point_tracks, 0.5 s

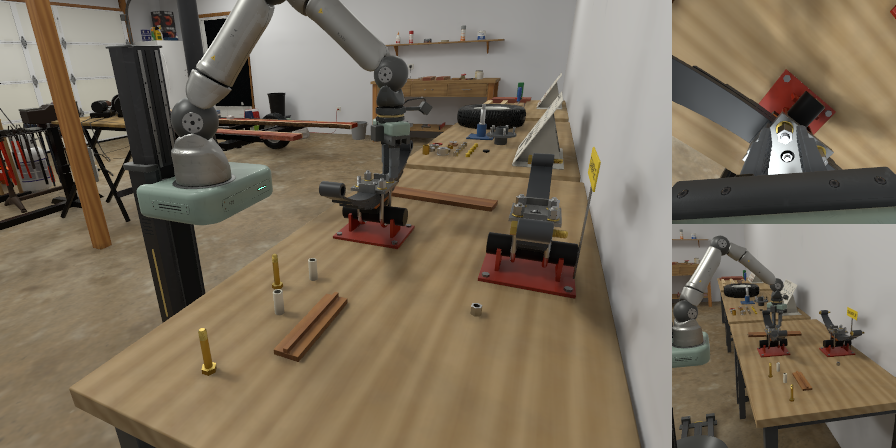R 132 -130 1011, 4 93 37, 31 34 -89, 28. Base. Camera 1216, -3 -93 -37
0: (389.6, 119.9, 0.967)
1: (385.1, 167.8, 1.033)
2: (393.5, 172.2, 0.990)
base: (0.000, 0.000, 0.000)

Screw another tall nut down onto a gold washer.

0: (389.5, 120.0, 0.966)
1: (381.9, 168.5, 1.028)
2: (396.5, 171.7, 0.994)
